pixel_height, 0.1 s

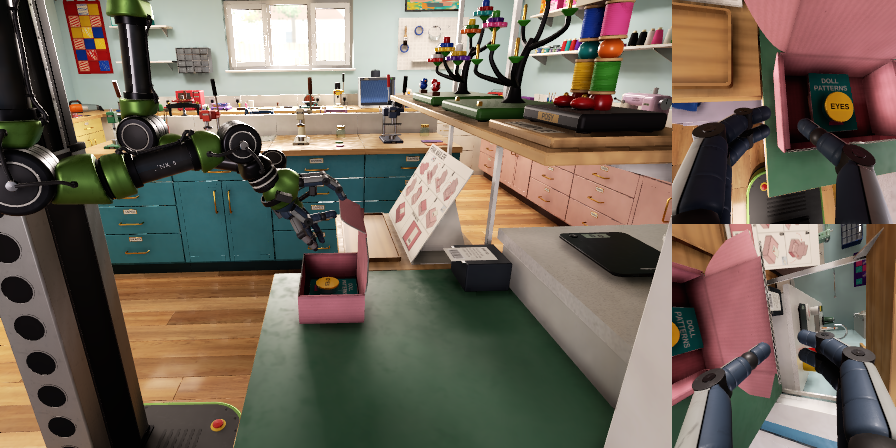R -8 266 829, 90 35 26, 36 -93 -3, 30, tips 0 -24 145, 12 23 147, -12 23 147. L -60 417 975, 55 81 -18, -13 -13 -98, 30, tips 0 24 146, 12 -22 146, -12 -23 147. Base. Camera 514, -1 35 94, 100 1 0

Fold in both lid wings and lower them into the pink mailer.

R330208249521513521499t500501500i500499500m500500500 L317228120508529482500t500500500i500500500m500500500 B500500500
